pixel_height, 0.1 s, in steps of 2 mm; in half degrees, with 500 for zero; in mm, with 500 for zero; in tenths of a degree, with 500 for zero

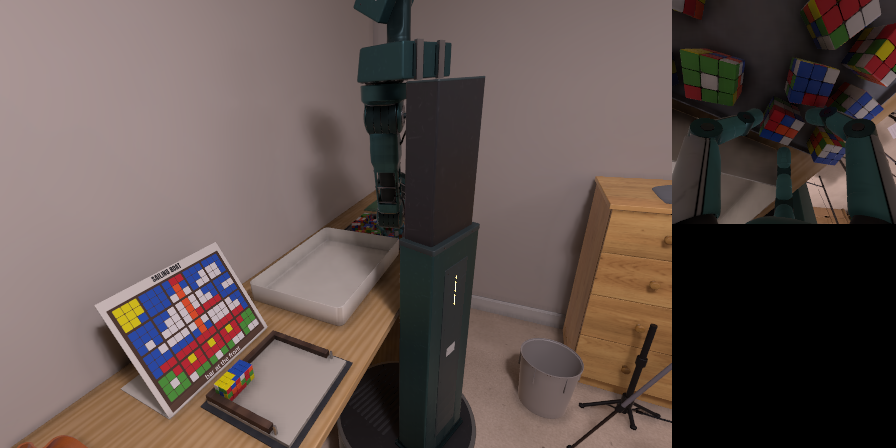R 213 612 1346, 12 99 -6, 90 -13 -41, 58, tips 0 -37 153, 33 19 153, -32 18 152. Base. Camera 1443, -3 38 93, 100 7 0

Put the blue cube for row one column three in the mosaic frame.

R393235412500500500490t500506500i495497500m504498500 B500500500
